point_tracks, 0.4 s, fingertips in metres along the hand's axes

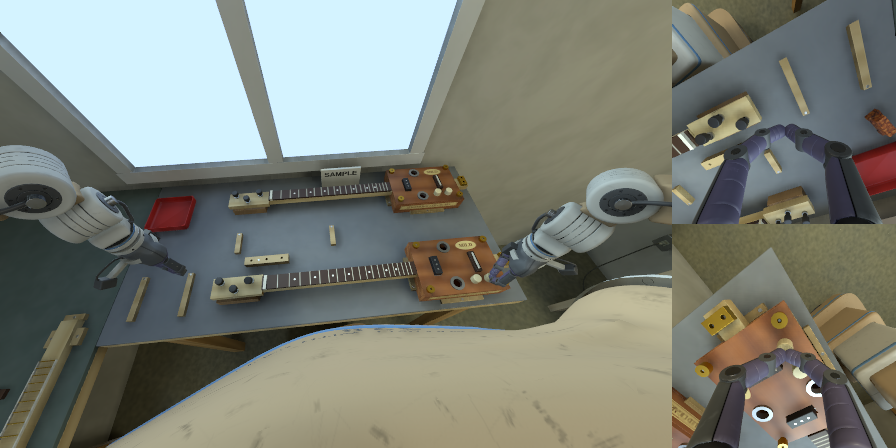R 413 131 585, 1 53 85, -50 73 -46, 0, tips 0 -5 144, 0 7 145. L -387 113 543, 0 54 84, -96 -25 16, 0, tips 0 8 145, 0 -5 146. Base. Head -14 57. Camera 644, 0 -54 -84
0: (526.1, 253.9, 0.483)
1: (493.9, 269.9, 0.589)
2: (492.6, 276.3, 0.580)
3 thumb: (0.000, -0.005, 0.144)
4 index: (0.000, 0.007, 0.145)
10: (138.4, 247.4, 0.442)
11: (171.7, 268.3, 0.544)
12: (178.7, 270.6, 0.541)
13 thumb: (0.000, 0.008, 0.145)
14 index: (0.000, -0.005, 0.146)
base: (0.000, 0.000, 0.000)
head: (-0.250, 1.000)

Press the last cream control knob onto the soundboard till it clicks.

0: (527.0, 253.6, 0.481)
1: (494.3, 270.1, 0.587)
2: (493.1, 276.5, 0.577)
3 thumb: (0.000, 0.006, 0.139)
4 index: (0.000, -0.010, 0.137)
10: (138.9, 247.0, 0.442)
11: (172.2, 268.0, 0.544)
12: (179.1, 270.3, 0.541)
13 thumb: (0.000, 0.007, 0.144)
14 index: (0.000, -0.001, 0.145)
head: (-0.249, 1.000)
